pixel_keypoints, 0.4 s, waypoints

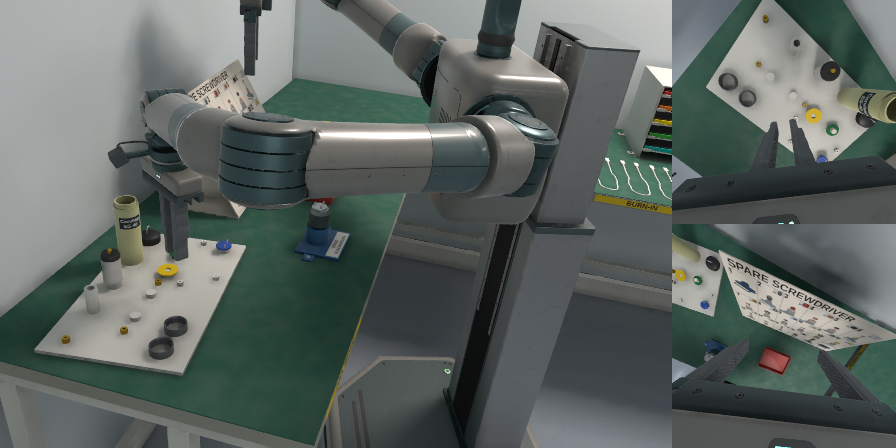R -202 -386 1413, -8 87 49, -7 -50 87, 128. L -288 45 1071, -8 86 50, -66 -42 63, 22. Camera 701, 8 -87 -49

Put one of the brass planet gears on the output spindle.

R416179500413270500417246500 L245516412248600417259618415
